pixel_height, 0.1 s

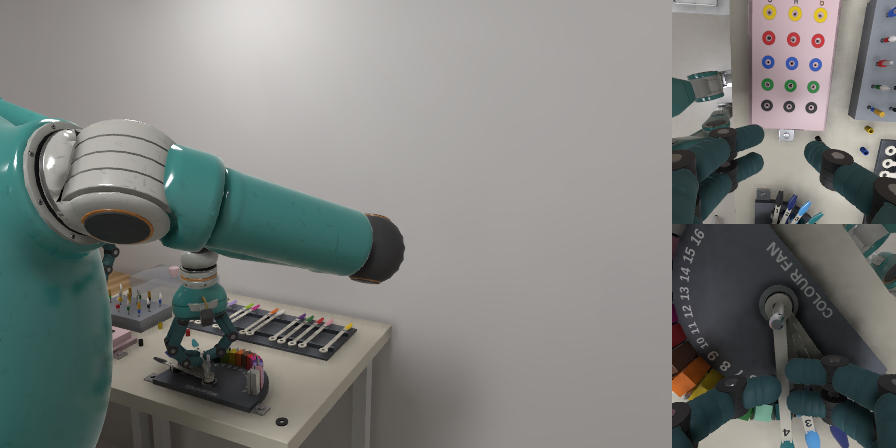R -224 446 835, -2 100 5, -90 0 -43, 2, tips 0 -10 130, 12 9 131, -12 9 130. L -439 331 915, -1 100 1, 42 0 91, 29, tips 0 24 146, 12 -22 147, -12 -22 147. Base. Camera 474, 0 23 97, 100 -1 0

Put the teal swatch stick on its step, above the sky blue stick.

R202362024493500497498t500504498i500498499m500498499 L091280143t500501499i500500500m500500500
